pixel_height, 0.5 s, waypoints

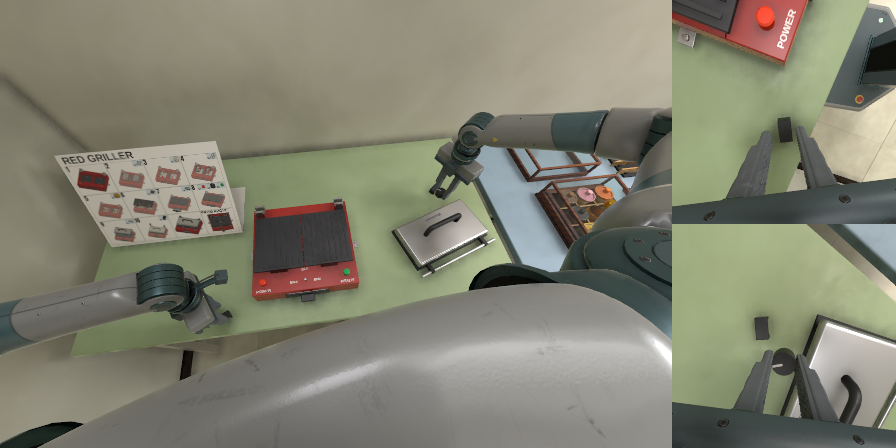R 357 714 522, 0 100 0, 59 0 -81, 30. L -315 724 128, 0 100 0, 59 0 -81, 34. Base. Camera 778, 0 87 49, 100 0 0

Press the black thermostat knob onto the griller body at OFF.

R395215103500537500470 L218312054500500500500 B500500500
